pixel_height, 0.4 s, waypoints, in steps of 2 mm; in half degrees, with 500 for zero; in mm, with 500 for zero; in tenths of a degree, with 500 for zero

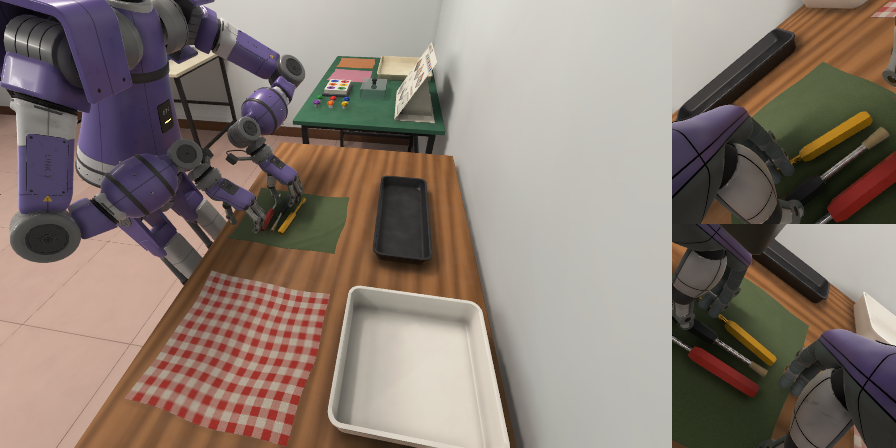R -243 543 632, 0 100 0, 98 0 -19, 56, tips 15 11 124, 21 82 125, 4 83 126, -13 83 121. L -156 560 751, 0 100 0, -96 0 29, 26, tips 15 -26 124, 21 -67 126, 4 -67 125, -13 -67 121. Base. Camera 1395, 0 66 75, 100 0 0

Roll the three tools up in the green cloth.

R245221426500500500501t500500500i500500500m500500500r500500500 L283197424500500500499t500500500i501499500m500500500r500500500 B499500500
